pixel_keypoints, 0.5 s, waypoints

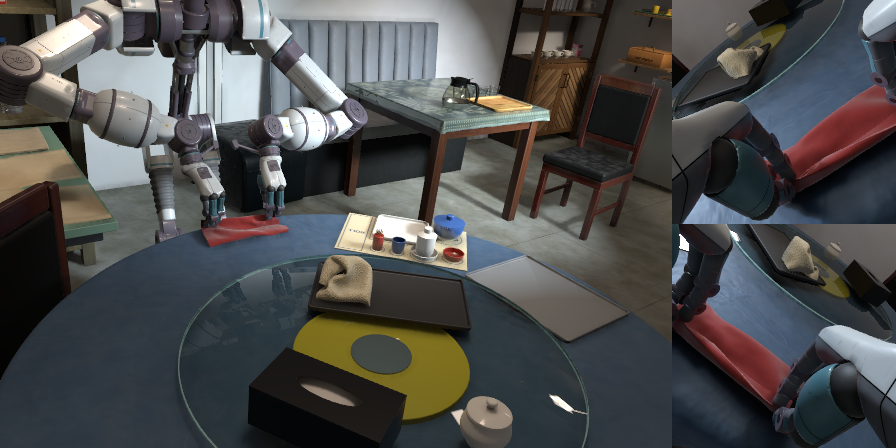R -367 -11 1696, -10 90 43, 63 39 -67, 0, tips 22 52 151, 29 69 154, 6 67 153. L -204 -36 1780, -9 90 42, -46 -42 79, 0, tips 22 -56 151, 31 -72 155, 6 -64 152. Base. Camera 794, 9 -90 -43

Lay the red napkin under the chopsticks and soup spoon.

R374438503372492504377498501t501511496i500489496m500498499 L435428502432480502434484502t502479491i498520492m500504498 B500500500
